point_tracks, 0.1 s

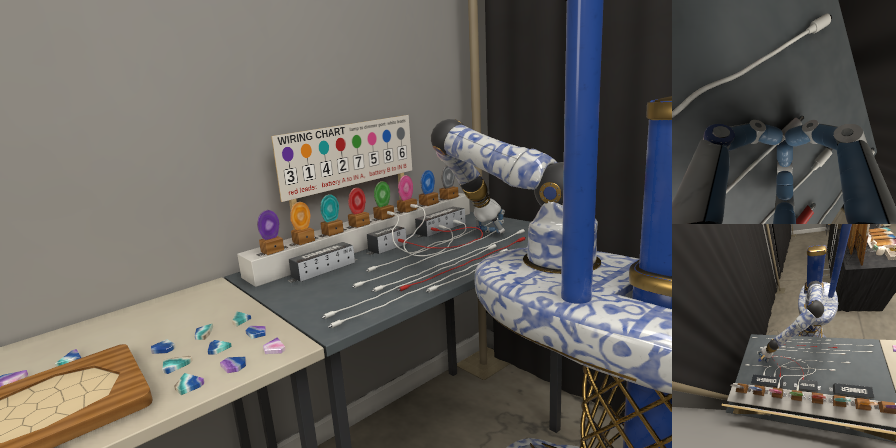R 580 23 1647, 54 66 52, 81 -24 -53, 5, tips 0 -11 132, 9 5 130, -9 6 132. Base. Camera 1347, -11 -96 -26
0: (484.4, 206.7, 1.584)
1: (493.2, 230.3, 1.654)
2: (500.3, 228.6, 1.640)
3: (0.000, -0.011, 0.132)
4: (0.009, 0.005, 0.130)
5: (-0.009, 0.006, 0.132)
base: (0.000, 0.000, 0.000)

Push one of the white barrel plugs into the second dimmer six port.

0: (484.4, 204.1, 1.581)
1: (494.1, 227.6, 1.649)
2: (499.7, 226.3, 1.638)
3: (0.000, -0.008, 0.131)
4: (0.008, 0.005, 0.131)
5: (-0.004, 0.003, 0.129)
